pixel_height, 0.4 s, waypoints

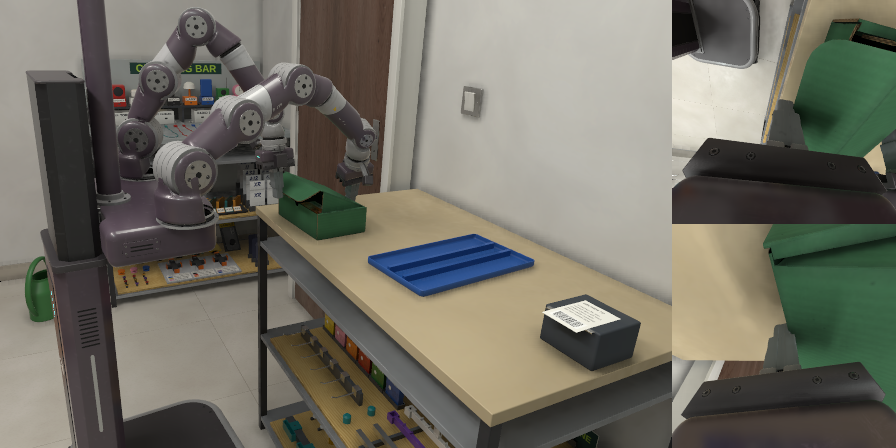R 62 471 1536, -7 92 37, -86 13 -50, 0. L -142 442 1460, 9 99 -7, 85 -4 52, 0. Base. Camera 544, 1 34 94, 100 -4 0

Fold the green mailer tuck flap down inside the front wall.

R348197073499501501500 L292195088502499496500 B500500500
